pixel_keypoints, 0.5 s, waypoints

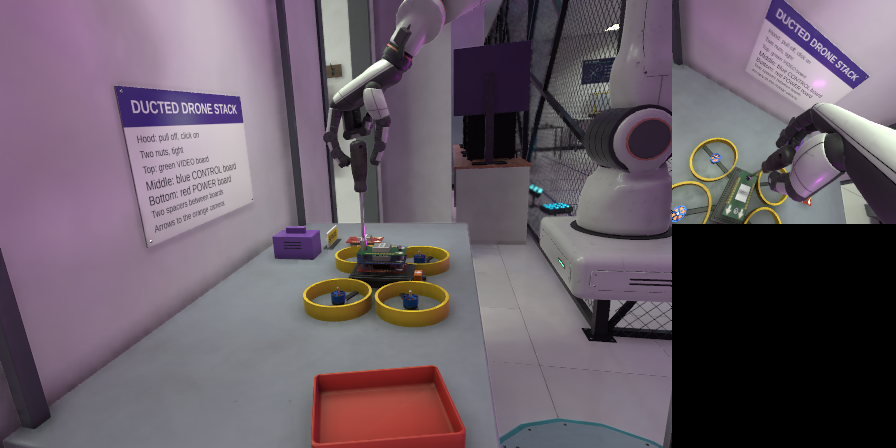R 49 -141 829, 7 97 23, -92 -3 38, 46, tips 21 33 176, 34 100 178, 9 100 178, -14 57 94, -30 55 84. Base. Camera 1215, -8 -97 -25

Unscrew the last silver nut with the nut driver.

R519311498531400485514399514t500500500i500500500m500501500r500500500l500500500 B500500500
